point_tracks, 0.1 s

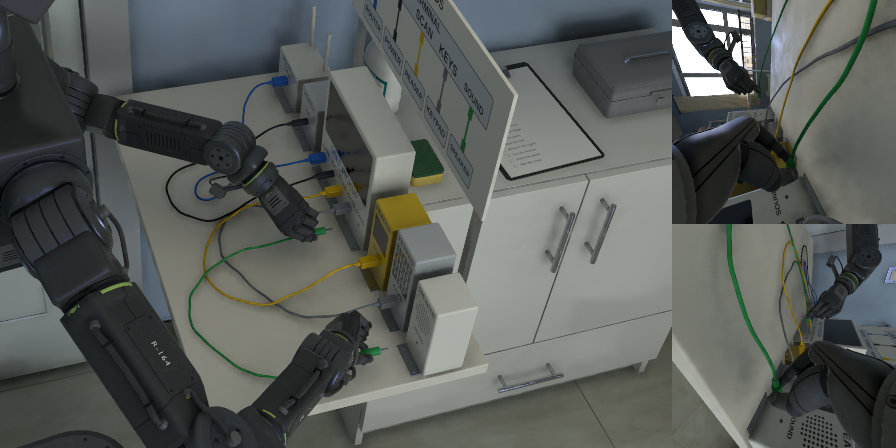R 44 195 1723, 60 36 71, -33 -70 63, 2, tips 13 28 104, 13 48 105, 6 37 53, -8 36 47, -18 35 43. L -43 13 1888, 60 35 72, -34 -70 63, 2, tips 13 -29 105, 14 -49 106, 5 -38 53, -8 -36 47, -18 -35 43. Base. Camera 2263, 9 -69 -72
0: (315.8, 327.1, 1.637)
1: (366.4, 355.6, 1.716)
2: (361.4, 344.4, 1.730)
3: (0.013, 0.028, 0.104)
4: (0.013, 0.048, 0.105)
5: (0.006, 0.037, 0.053)
6: (-0.008, 0.036, 0.047)
7: (-0.018, 0.035, 0.043)
10: (263.7, 205.0, 1.802)
11: (307.3, 226.1, 1.895)
12: (311.7, 235.5, 1.881)
13: (0.013, -0.029, 0.105)
14: (0.014, -0.049, 0.106)
15: (0.005, -0.038, 0.053)
16: (-0.008, -0.036, 0.047)
17: (-0.018, -0.035, 0.043)
base: (0.000, 0.000, 0.000)

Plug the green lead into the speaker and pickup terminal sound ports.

0: (316.9, 328.3, 1.641)
1: (366.9, 356.2, 1.720)
2: (362.4, 346.2, 1.733)
3: (0.013, 0.038, 0.101)
4: (0.015, 0.037, 0.102)
10: (265.3, 206.2, 1.804)
11: (309.4, 228.2, 1.896)
12: (313.2, 236.5, 1.883)
13: (0.014, -0.041, 0.101)
14: (0.015, -0.036, 0.102)
15: (0.005, -0.038, 0.054)
